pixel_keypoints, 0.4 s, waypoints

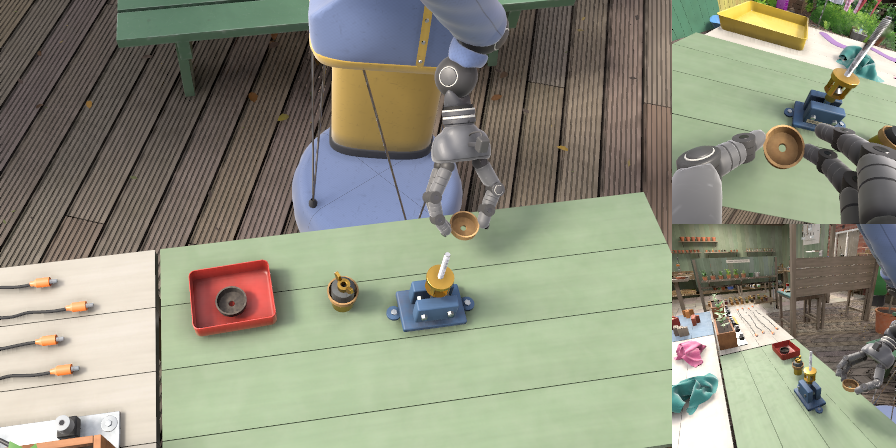R 242 -7 1265, 10 98 15, -96 13 -26, 55, tips 0 -35 177, 15 50 178, -15 34 179. Camera 1171, 1 -52 -86

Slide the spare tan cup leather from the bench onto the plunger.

R615373370642475374611487372t500507499i500500500m500486497
